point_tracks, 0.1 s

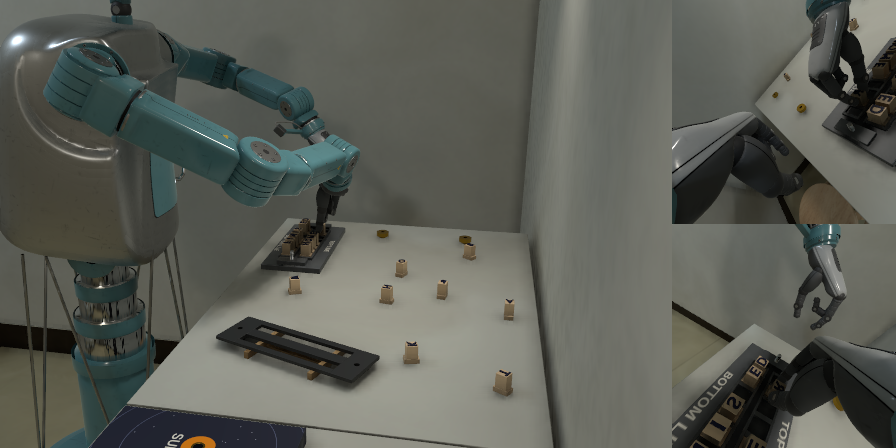R -33 1 1621, -25 90 36, 24 -31 92, 4, tips 15 32 124, 16 57 125, 6 45 63. L -7 -89 1757, 0 95 32, -91 -13 39, 19, tips 15 -23 124, 15 -71 126, 6 -43 74. Base. Camera 564, 0 -95 -32
0: (333.6, 174.2, 1.577)
1: (319.1, 225.2, 1.610)
2: (321.8, 221.9, 1.632)
3: (0.015, 0.032, 0.124)
4: (0.016, 0.057, 0.125)
5: (0.006, 0.045, 0.063)
10: (331.8, 137.8, 1.719)
11: (324.6, 185.5, 1.765)
12: (339.4, 187.3, 1.750)
13: (0.015, -0.023, 0.124)
14: (0.015, -0.071, 0.126)
15: (0.006, -0.043, 0.074)
base: (0.000, 0.000, 0.000)

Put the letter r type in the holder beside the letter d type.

0: (333.7, 174.3, 1.577)
1: (319.4, 224.9, 1.612)
2: (321.6, 222.2, 1.630)
3: (0.014, 0.032, 0.124)
4: (0.016, 0.057, 0.126)
10: (331.9, 137.7, 1.719)
11: (324.8, 185.4, 1.765)
12: (339.4, 187.2, 1.750)
13: (0.015, -0.022, 0.124)
14: (0.015, -0.070, 0.126)
